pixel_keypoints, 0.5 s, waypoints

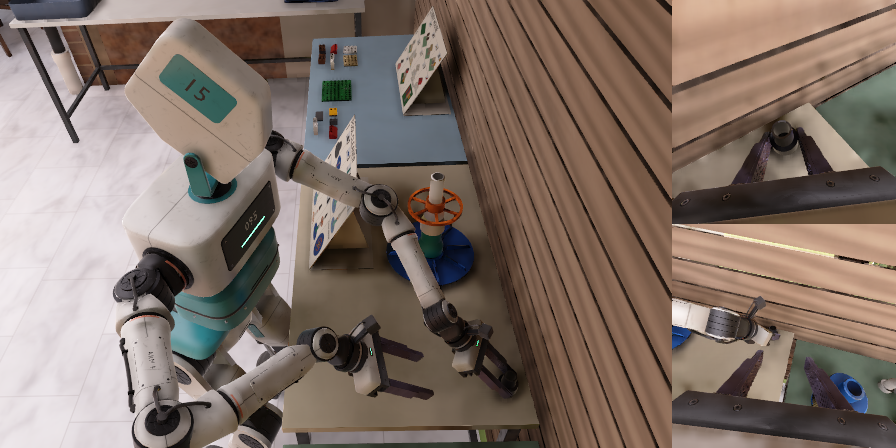R 174 310 1089, 81 35 48, 12 70 -71, 76. L 414 384 1275, 68 67 28, -39 66 -64, 47. Base. Camera 1212, -5 -71 -71

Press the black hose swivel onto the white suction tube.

R538703500 L637666482666726484671697480 B500500500
